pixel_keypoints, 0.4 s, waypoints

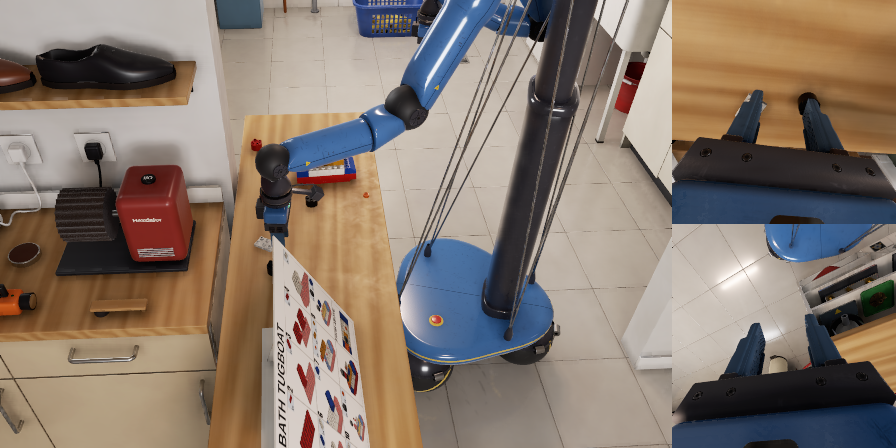R 267 -492 1868, 0 75 66, -22 65 -73, 50. L -127 39 1421, 0 74 67, -5 67 -74, 50. Base. Camera 1034, 0 -75 -67

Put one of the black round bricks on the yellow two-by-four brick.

R591198500588248500586263500 L432486484434563484438530484 B500500500
